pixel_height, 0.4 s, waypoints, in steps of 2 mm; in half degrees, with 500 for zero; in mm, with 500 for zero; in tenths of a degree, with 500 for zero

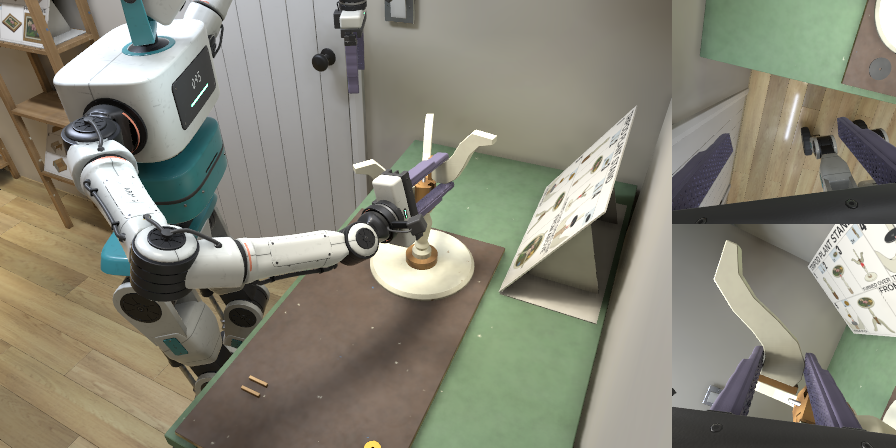R 159 576 862, 66 0 75, 20 96 -18, 48. L 10 554 1279, 0 100 0, -14 0 -99, 128. Base. Camera 1652, -5 62 78, 100 8 0

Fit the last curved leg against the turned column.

R442176533500501502490 L356075549 B500500500
